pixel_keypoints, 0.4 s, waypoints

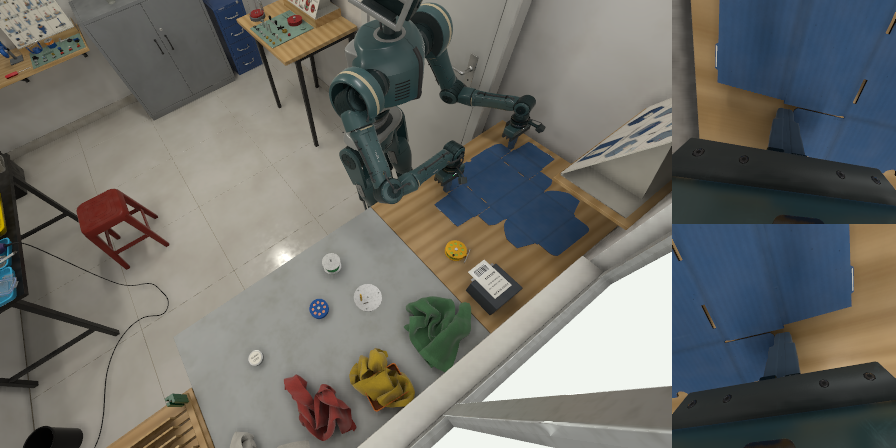R 460 -146 1316, 16 57 81, -84 51 -20, 0. L 771 -343 1392, 20 55 81, -82 54 -17, 0. Base. Camera 1116, -11 -51 -86

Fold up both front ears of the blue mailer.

R613412498612441497609445497 L679348496670383495673380496 B500500500
